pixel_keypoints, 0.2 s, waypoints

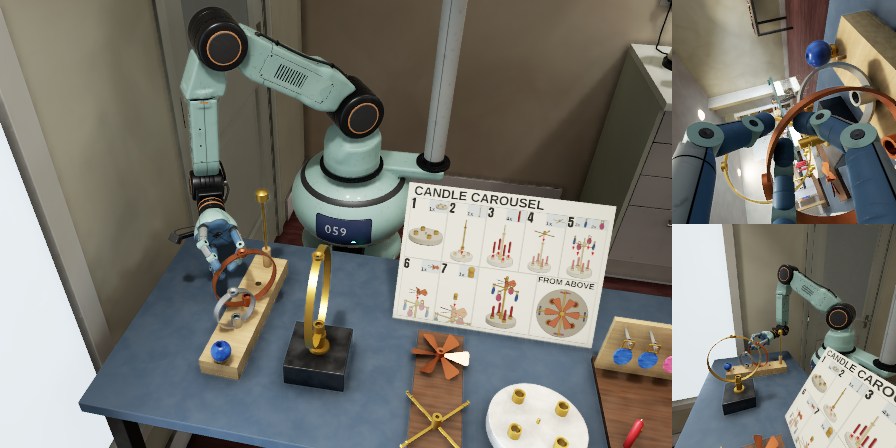R -235 91 1176, 28 73 -62, 57 39 72, 18, tips 0 -17 146, 15 9 147, -14 8 147. Base. Camera 1769, 1 -80 -60

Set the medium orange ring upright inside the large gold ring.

R379499499382559501392566496t500504500i497498500m505497500 B500500500
